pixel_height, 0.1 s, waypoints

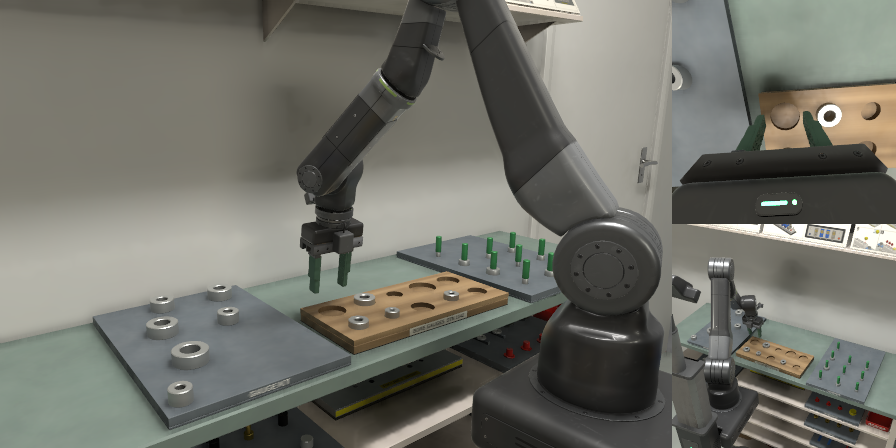R -15 340 974, -8 99 12, 82 0 58, 54. Base. Camera 420, 0 23 97, 100 0 0

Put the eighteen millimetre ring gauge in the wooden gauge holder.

R298283081500500500500 B500501500
